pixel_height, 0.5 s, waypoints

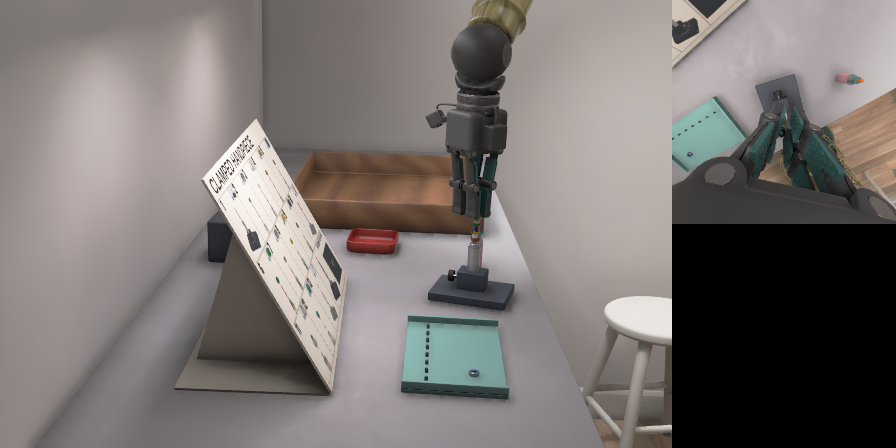R 215 347 1319, 0 100 1, 80 0 60, 10. Camera 497, 0 28 96, 100 -2 0

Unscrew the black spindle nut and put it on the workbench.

R469204150500421499496
